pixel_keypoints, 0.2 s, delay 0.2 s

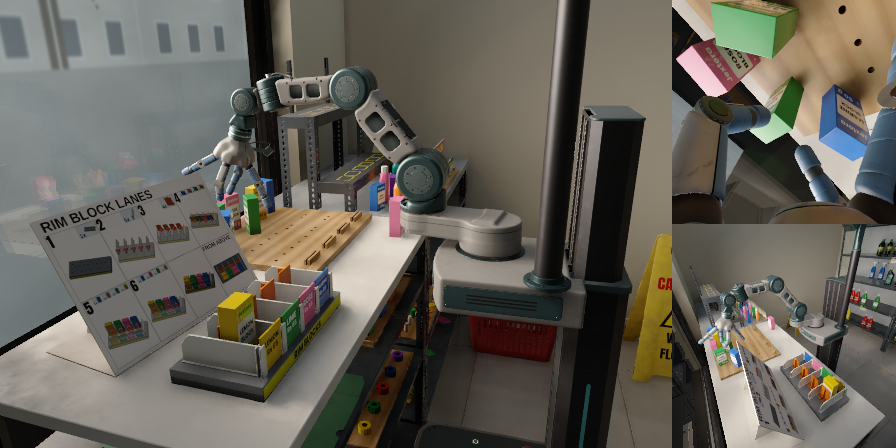R -305 -87 1456, -30 88 37, -21 31 -93, 44, tips 0 -32 157, 123 0 139, 0 31 156, -124 0 138. Base. Camera 1395, -4 -95 -31

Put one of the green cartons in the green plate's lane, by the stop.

R389398509386453511375464507t500498501i501500499m500503501r500500500 B500500500
